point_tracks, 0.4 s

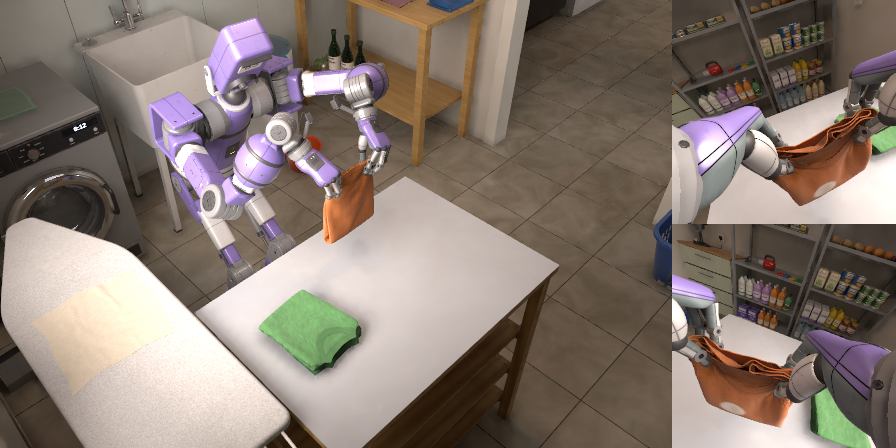R -3 -90 1601, 26 56 79, 69 47 -56, 3, tips 15 35 125, 22 52 126, 5 53 127, -11 44 120. L 85 -149 1660, -19 86 48, -68 -47 56, 1, tips 13 -35 125, 21 -49 125, 5 -52 127, -12 -43 120. Base. Camera 2102, -3 -74 -67
0: (321.4, 159.9, 1.507)
1: (331.0, 187.0, 1.608)
2: (337.0, 190.8, 1.595)
3: (0.015, 0.035, 0.125)
4: (0.022, 0.052, 0.126)
5: (0.005, 0.053, 0.127)
6: (-0.011, 0.044, 0.120)
10: (375.6, 128.1, 1.602)
11: (363.2, 167.3, 1.666)
12: (368.6, 170.4, 1.654)
13: (0.013, -0.035, 0.125)
14: (0.021, -0.049, 0.125)
15: (0.005, -0.052, 0.127)
16: (-0.012, -0.043, 0.120)
base: (0.000, 0.000, 0.000)

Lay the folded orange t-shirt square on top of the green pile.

0: (321.3, 159.9, 1.506)
1: (331.4, 187.2, 1.607)
2: (336.6, 190.5, 1.596)
3: (0.020, 0.074, 0.106)
4: (0.019, 0.028, 0.115)
5: (0.005, 0.040, 0.119)
6: (-0.012, 0.044, 0.119)
10: (375.6, 128.0, 1.602)
11: (363.3, 167.3, 1.666)
12: (368.5, 170.3, 1.655)
13: (0.019, -0.074, 0.105)
14: (0.019, -0.027, 0.114)
15: (0.005, -0.039, 0.119)
16: (-0.011, -0.042, 0.119)
base: (0.000, -0.062, -0.001)
